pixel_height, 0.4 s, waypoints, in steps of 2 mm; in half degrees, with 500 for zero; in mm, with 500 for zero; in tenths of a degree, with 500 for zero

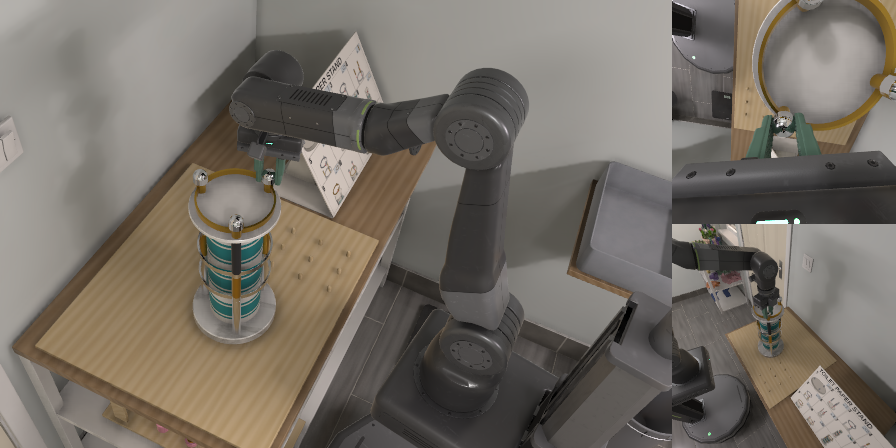R -20 916 869, 0 100 1, -99 0 14, 25. Base. Camera 2066, 9 76 64, 99 -11 0

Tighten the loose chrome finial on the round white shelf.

R268175575500609500475 B500500500
